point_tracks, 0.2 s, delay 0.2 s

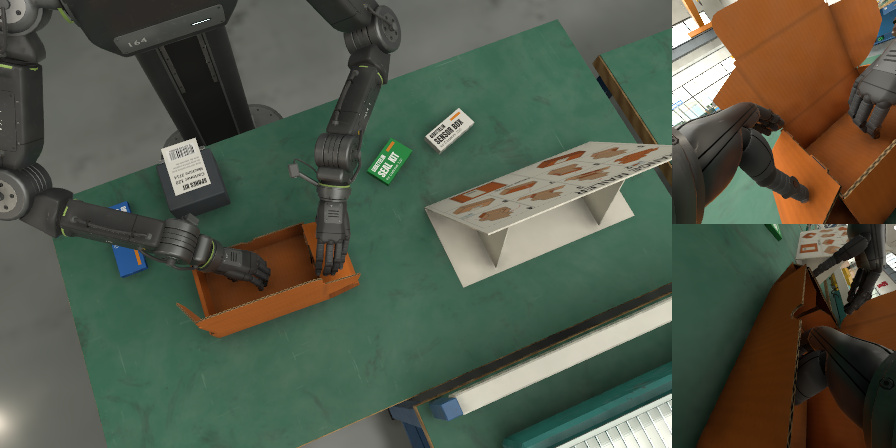R -184 110 1131, 4 55 83, 100 -9 1, 44, tips 12 11 105, 18 70 105, 3 65 105, -10 66 102, -23 67 92. L -32 54 1068, -17 65 74, -8 -76 64, 81, tips 8 11 101, 18 -86 105, 3 -87 105, -11 -87 102, -23 -84 88. Base. Camera 1927, 0 -30 -95
0: (235.8, 245.9, 1.031)
1: (231.7, 276.8, 1.131)
2: (262.4, 274.0, 1.131)
3: (0.012, 0.011, 0.105)
4: (0.018, 0.070, 0.105)
5: (0.003, 0.065, 0.105)
6: (-0.010, 0.066, 0.102)
7: (-0.023, 0.067, 0.092)
10: (328.5, 210.1, 0.979)
11: (317.2, 230.7, 1.101)
12: (320.3, 271.3, 1.036)
13: (0.008, 0.011, 0.101)
14: (0.018, -0.086, 0.105)
15: (0.003, -0.087, 0.105)
16: (-0.011, -0.087, 0.102)
17: (-0.023, -0.084, 0.088)
base: (0.000, 0.000, 0.000)

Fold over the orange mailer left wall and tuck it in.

0: (235.0, 249.9, 1.047)
1: (234.5, 279.2, 1.147)
2: (257.1, 277.2, 1.148)
3: (0.020, 0.013, 0.105)
4: (0.019, 0.054, 0.103)
5: (0.003, 0.066, 0.105)
10: (347.6, 207.7, 0.983)
11: (327.4, 228.2, 1.100)
12: (339.8, 266.8, 1.045)
13: (0.015, 0.003, 0.105)
14: (0.018, -0.085, 0.106)
15: (0.003, -0.085, 0.105)
16: (-0.011, -0.085, 0.102)
17: (-0.024, -0.085, 0.087)
